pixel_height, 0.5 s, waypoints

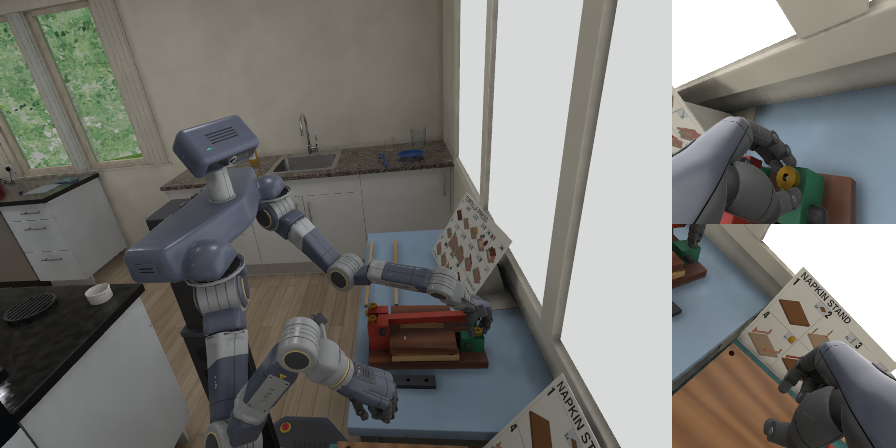R -6 645 491, 0 100 0, 100 0 4, 18, tips 15 24 125, 16 69 125, 7 44 74, -10 40 66, -22 39 59. L 303 789 833, 1 100 0, -87 0 -49, 20, tips 15 -31 125, 24 -66 126, 6 -67 126, -10 -40 66, -22 -39 60. Base. Camera 887, -6 43 90, 99 13 0

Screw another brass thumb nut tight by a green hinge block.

R375410242500500500499t500499500i500500500m500500500r500500500l500500500 L475329098500593500482t501489496i499510498m500506498r500500495l501500497 B500500500
